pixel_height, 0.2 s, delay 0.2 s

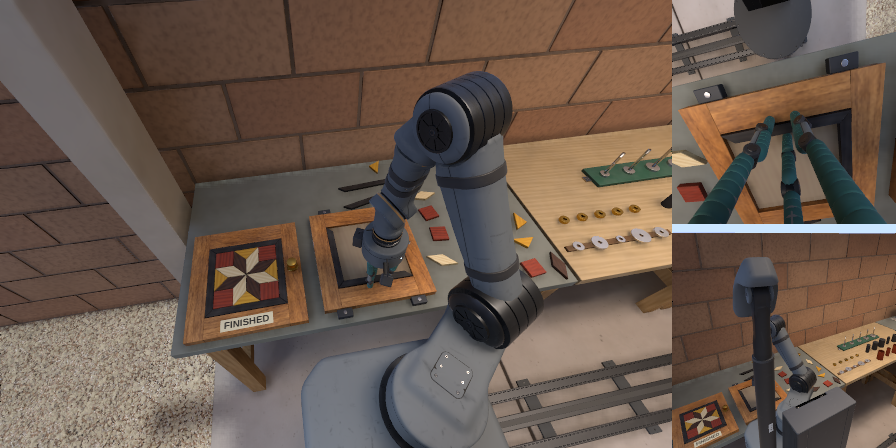R 109 732 384, 0 100 0, -76 0 -65, 30. Base. Head -10 52. Camera 767, 0 79 62, 100 0 0

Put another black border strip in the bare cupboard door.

R375278034500500500510 B500500500 E499500
